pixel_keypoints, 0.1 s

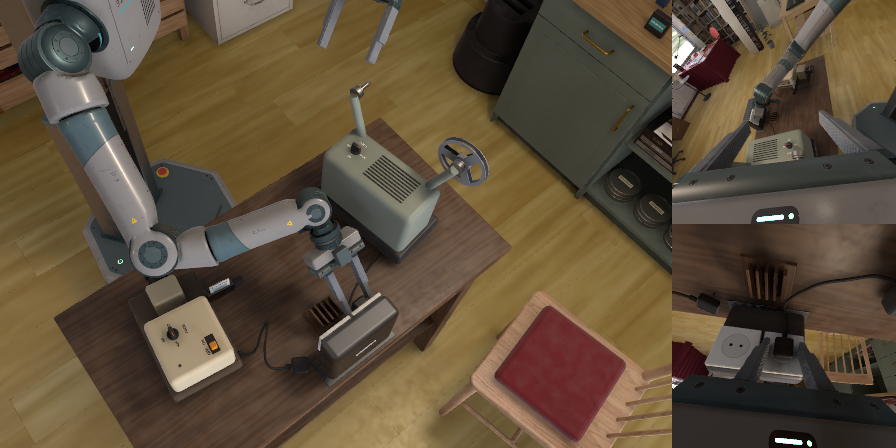R 48 177 1402, 38 83 42, 77 -53 35, 52. L 24 -379 1316, -37 92 15, -75 -39 54, 128. Camera 1429, 7 -48 -87

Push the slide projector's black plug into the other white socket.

R491542495503617495524587497 L531159500
